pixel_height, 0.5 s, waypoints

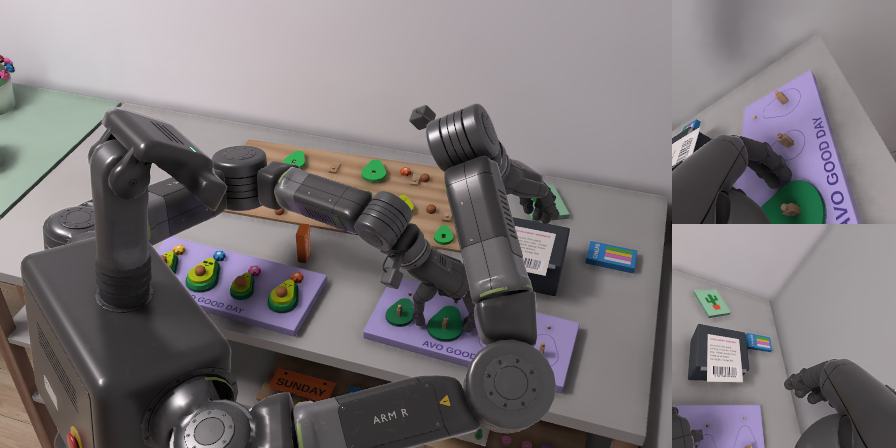R 213 758 919, 0 100 0, 83 0 56, 96, tips 15 -12 123, 21 106 124, 4 106 125, -13 107 122, -28 104 102. L 147 998 962, 0 100 0, -99 0 11, 63, tips 15 -7 124, 24 -84 125, 6 -85 125, -10 -42 56, -22 -42 51. Base. Camera 1034, -2 63 77, 100 3 0

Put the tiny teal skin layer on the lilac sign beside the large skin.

R501223276500500500500 L425269084500505500489t500495500i500505500m500505500r500502510l501502509 B500500500
